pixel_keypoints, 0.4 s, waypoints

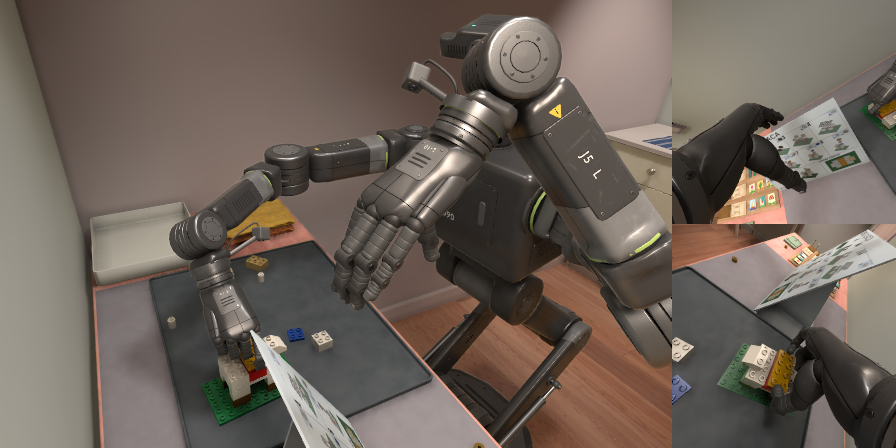R -148 223 765, 6 84 54, 52 44 -73, 36, tips 15 12 111, 15 81 111, 6 45 63, -11 43 56, -22 42 51. L 56 45 459, -3 87 48, 84 -24 48, 96, tips 15 12 123, 21 -106 124, 4 -106 125, -13 -107 122, -28 -104 102. Base. Camera 656, 2 -88 -48

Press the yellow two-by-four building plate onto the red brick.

R402620505410684498419708513t501519496i502482495m500500500r500500500l501500500 L563400500593540500506589500 B500500500
